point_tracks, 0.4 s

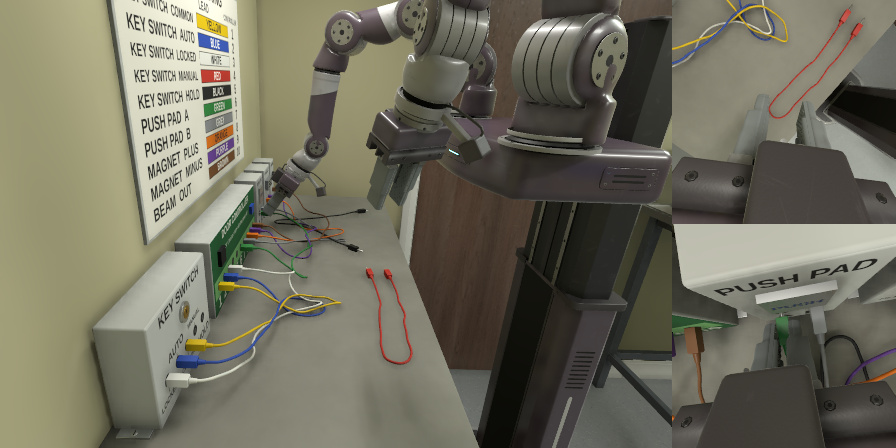R -186 -41 1075, -60 75 27, -1 -34 94, 11. L 75 -41 557, -21 73 64, 86 -17 48, 30. Base. Camera 419, 4 -93 -36
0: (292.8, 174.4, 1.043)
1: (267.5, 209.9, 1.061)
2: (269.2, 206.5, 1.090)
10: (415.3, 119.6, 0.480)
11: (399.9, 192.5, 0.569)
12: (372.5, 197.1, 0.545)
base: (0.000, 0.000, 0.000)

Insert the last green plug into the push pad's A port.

0: (288.4, 174.1, 1.043)
1: (263.3, 208.8, 1.066)
2: (264.5, 206.6, 1.085)
10: (415.7, 119.6, 0.480)
11: (400.2, 192.5, 0.569)
12: (372.8, 197.1, 0.545)
